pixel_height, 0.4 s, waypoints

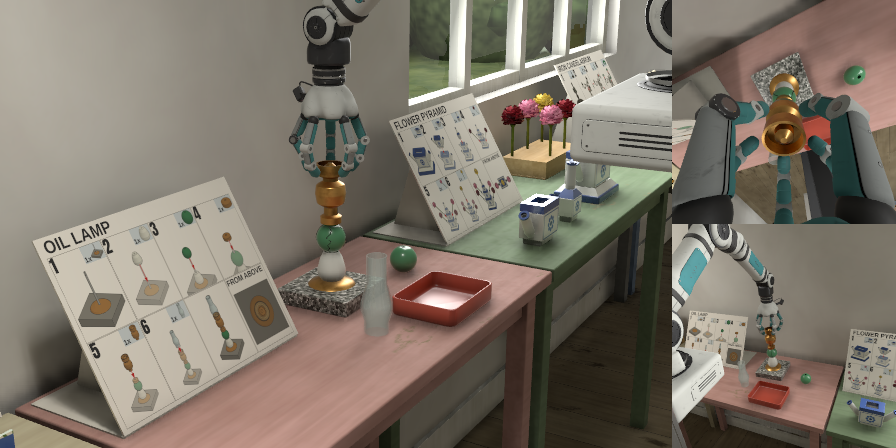R -16 427 1759, 0 100 0, 94 0 -33, 66, tips 0 -42 146, 40 -13 146, 24 32 146, -25 34 146, -39 -13 146. Camera 687, 0 29 96, 100 1 0

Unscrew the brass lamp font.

R329164259500500500488t500507500i495502500m495494500r503495500l506503500
